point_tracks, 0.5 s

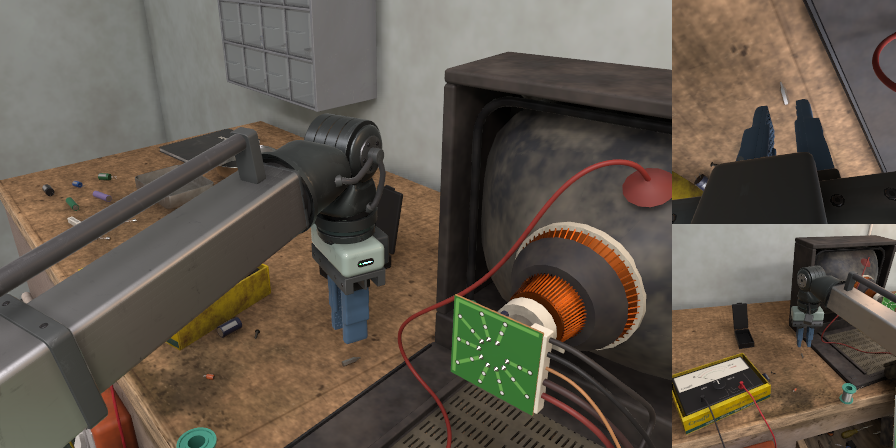R 16 119 724, 4 90 43, 41 38 -83, 22. Camera 479, -4 -90 -43
0: (344.9, 233.0, 0.672)
1: (341.0, 314.2, 0.741)
2: (355.9, 332.3, 0.706)

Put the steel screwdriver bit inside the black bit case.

0: (346.1, 263.0, 0.688)
1: (341.0, 340.1, 0.757)
2: (357.9, 358.2, 0.723)
